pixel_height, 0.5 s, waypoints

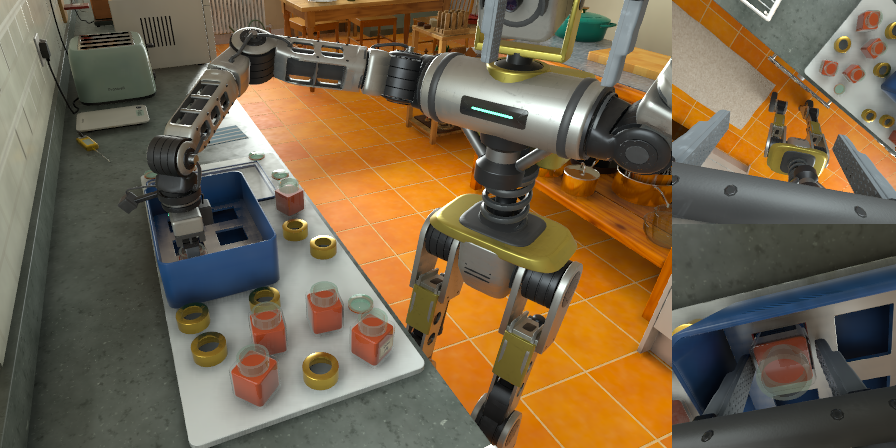R -262 549 725, 0 100 0, -39 0 92, 65. L 206 135 499, 0 100 0, -74 0 67, 110. Base. Camera 615, 0 54 84, 100 1 0

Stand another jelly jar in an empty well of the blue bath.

R191253081500500500499 L547059480
